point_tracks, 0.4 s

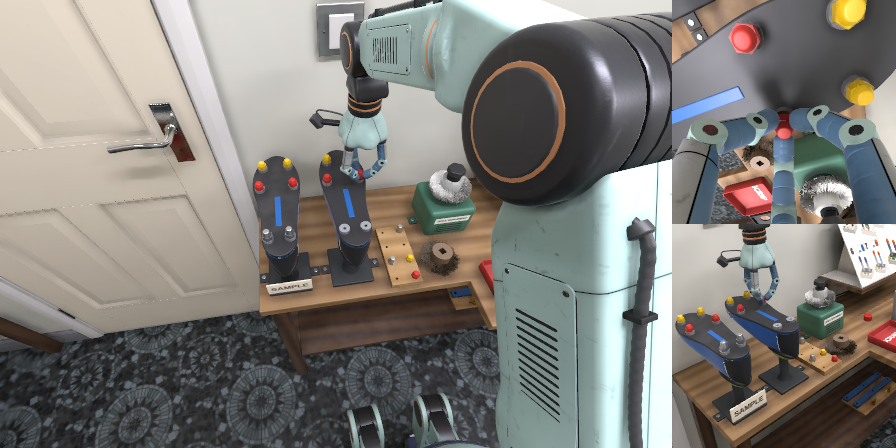R 51 -114 652, 1 61 79, 66 -59 46, 12, tips 0 -13 146, 12 7 146, -12 7 146. Base. Head -9 52. Camera 647, 0 -62 -79
0: (362.1, 122.5, 0.558)
1: (353.9, 174.6, 0.645)
2: (363.0, 167.1, 0.660)
3: (0.000, -0.013, 0.146)
4: (0.012, 0.007, 0.146)
5: (-0.012, 0.007, 0.146)
base: (0.000, 0.000, 0.000)
head: (-0.160, 0.908)

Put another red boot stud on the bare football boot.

0: (362.5, 123.1, 0.560)
1: (354.3, 170.8, 0.656)
2: (363.5, 171.4, 0.654)
3: (0.000, -0.004, 0.142)
4: (0.000, 0.002, 0.140)
5: (0.000, 0.000, 0.139)
